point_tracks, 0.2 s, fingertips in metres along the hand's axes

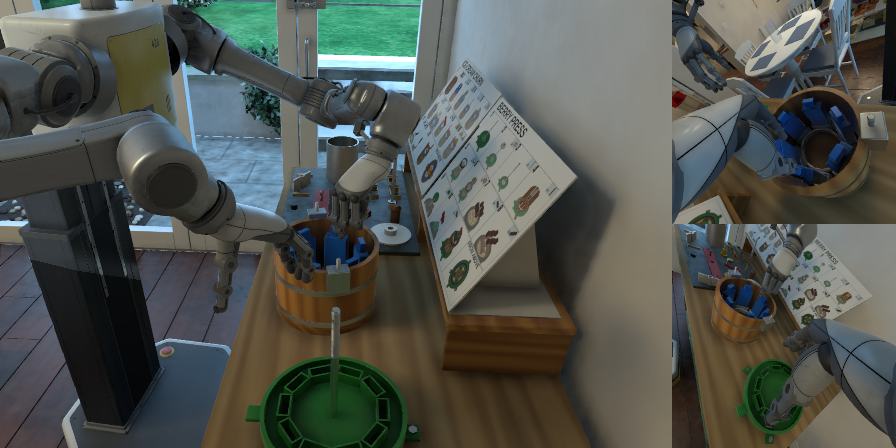R -107 82 672, -2 87 50, 78 -30 55, 104, tips 9 -10 133, 25 112 135, 6 113 135, -11 113 131. L 28 7 960, -2 87 49, 66 -35 66, 20, tips 14 -25 134, 16 -76 135, 7 -47 80, -11 -43 71. Base. Camera 1463, 2 -87 -50
0: (251.5, 205.6, 0.612)
1: (216.5, 299.8, 0.638)
2: (294.4, 266.7, 0.705)
3 thumb: (0.009, -0.010, 0.133)
4 index: (0.025, 0.112, 0.135)
5 middle: (0.006, 0.113, 0.135)
6 ring: (-0.011, 0.113, 0.131)
10: (351.2, 170.1, 0.901)
11: (355.5, 222.9, 0.973)
12: (342.6, 230.2, 0.947)
13 thumb: (0.014, -0.025, 0.134)
14 index: (0.016, -0.076, 0.135)
15 middle: (0.007, -0.047, 0.080)
16 ring: (-0.011, -0.043, 0.071)
base: (0.000, 0.000, 0.000)

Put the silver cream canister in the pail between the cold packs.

0: (251.6, 205.0, 0.612)
1: (216.5, 299.3, 0.638)
2: (294.4, 266.4, 0.706)
5 middle: (0.007, 0.113, 0.135)
10: (350.6, 154.5, 0.958)
11: (353.3, 205.3, 1.031)
12: (342.7, 212.2, 1.002)
14 index: (0.016, -0.075, 0.135)
15 middle: (0.006, -0.047, 0.080)
16 ring: (-0.011, -0.044, 0.071)
